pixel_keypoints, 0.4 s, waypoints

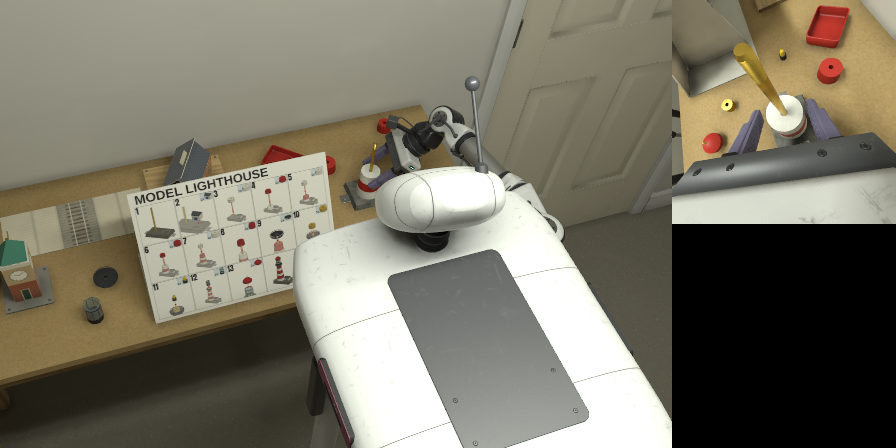R 84 -122 1948, -75 49 45, -16 -79 59, 61. Base. Camera 1548, 7 -60 -79

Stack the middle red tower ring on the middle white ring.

R584358478547420478540379481 B500500500
